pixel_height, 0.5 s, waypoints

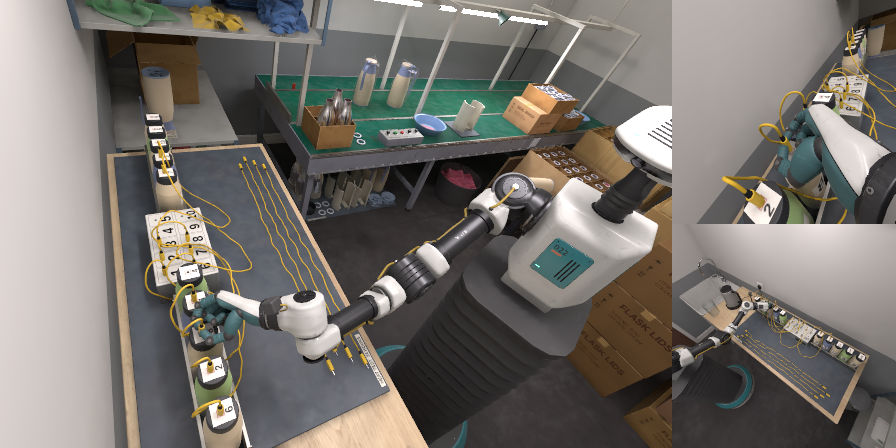R -136 660 325, -68 53 -50, -63 -8 77, 0, tips 19 36 104, 19 55 107, 7 45 62, -10 43 56, -22 42 51. Base. Camera 870, 15 68 71, 98 -21 0

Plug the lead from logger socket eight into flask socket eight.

R196335198497500492500t502522487i504479485m500500500r500500500l501499501 B500500500
